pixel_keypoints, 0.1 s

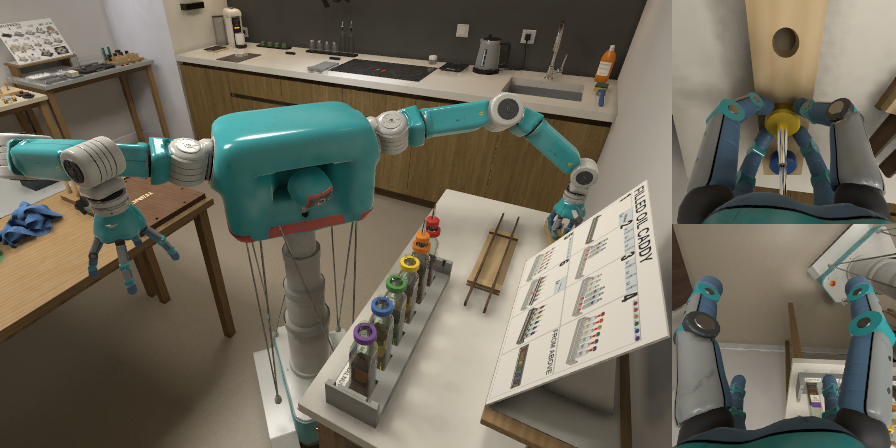R -386 76 761, 2 82 57, 95 -20 25, 126, tips 0 -73 123, 72 0 123, 0 72 123, -72 0 123. L 703 32 1242, 1 83 56, -87 28 -40, 31, tips 0 21 123, 22 0 124, 0 -24 123, -21 0 124. Base. Camera 1627, -2 -82 -57

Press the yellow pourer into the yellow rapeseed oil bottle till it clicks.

R279479500t500500500i500500500m500500500r500500500 L734465501718515504725511498t500480490i475500486m500524487r524500486 B500500500
